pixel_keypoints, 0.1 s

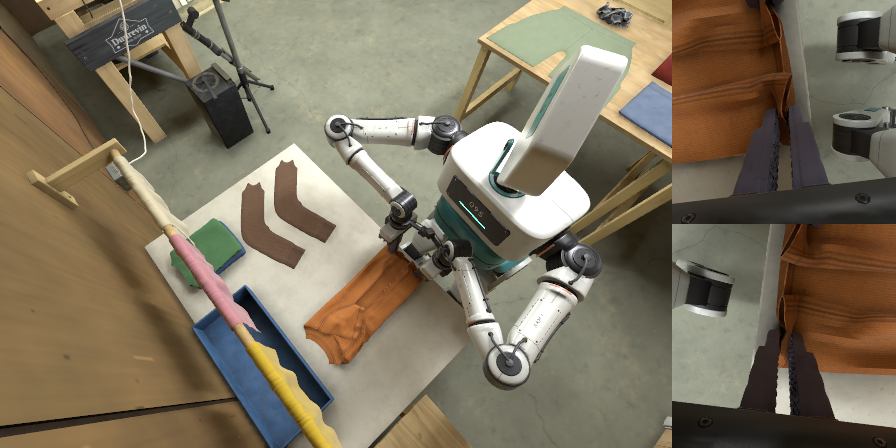R 201 84 1207, 2 54 84, -75 57 -35, 10. L 282 164 1165, -18 36 92, 75 -56 36, 11. Base. Camera 1152, -4 -42 -91

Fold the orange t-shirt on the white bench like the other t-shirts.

R559508502557532500553538503 L596558501583570499579575502 B500500500
